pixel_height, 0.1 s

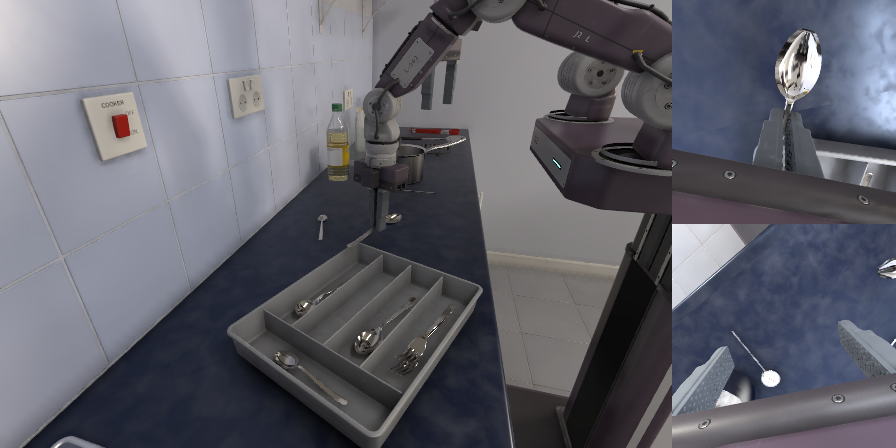R 259 124 952, 0 100 0, -65 0 -76, 110. L 86 357 721, -2 100 -1, 72 1 -69, 6. Camera 441, -1 44 90, 100 3 0

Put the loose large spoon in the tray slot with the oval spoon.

R437101318500500500500 L380232089499498500494
